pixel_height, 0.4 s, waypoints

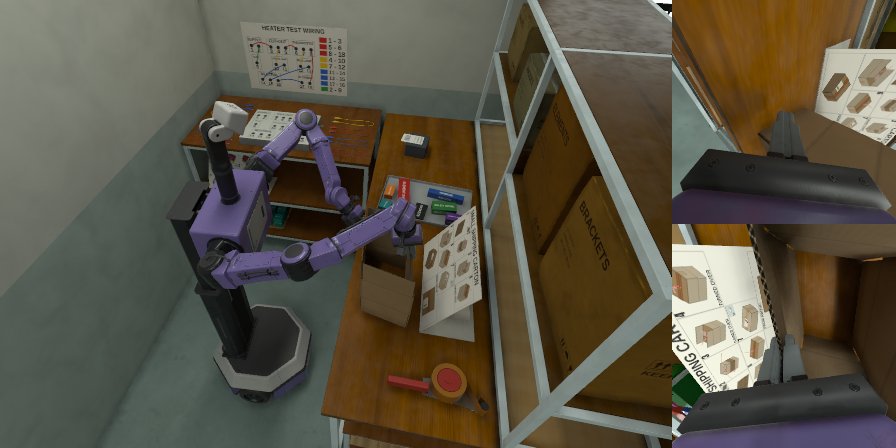R 241 1009 831, 26 96 4, -96 25 11, 7. L 124 1201 1107, 65 66 -39, 56 -75 -34, 0. Base. Camera 1276, -1 72 69, 100 1 0

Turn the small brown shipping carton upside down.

R410253266500500500540 L368231074 B500500500
